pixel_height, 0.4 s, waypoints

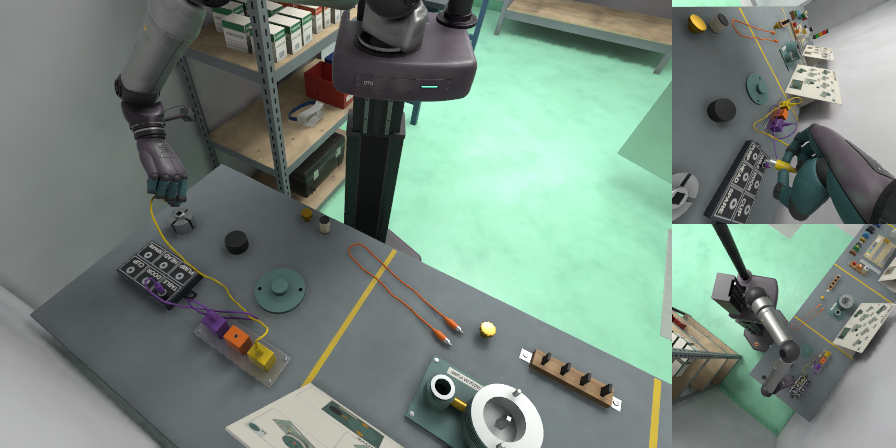R -363 580 538, -31 87 -39, 78 0 -62, 1, tips 17 35 106, 18 57 108, 6 45 63, -10 43 55, -22 42 50. Base. Camera 752, 0 77 64, 100 0 0

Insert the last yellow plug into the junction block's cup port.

R132217169478541526499t504522486i505479485m500500500r500501499l500500500 B500500500
